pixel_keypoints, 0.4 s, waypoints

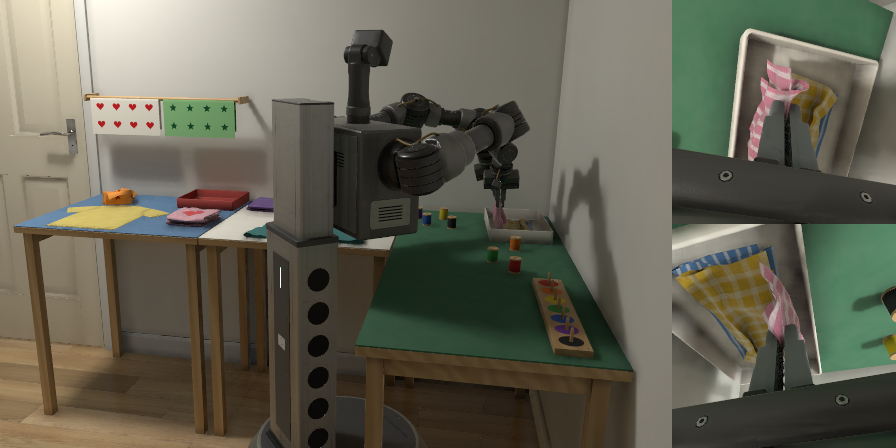R 549 -70 2112, 12 79 61, -98 0 19, 4. L 579 -113 2279, 32 84 45, 94 -21 -27, 2. Base. Camera 1332, 1 -97 -25

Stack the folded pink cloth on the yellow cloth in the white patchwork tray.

R677447499680489501670489502 L660432500671472502669473501 B500500500
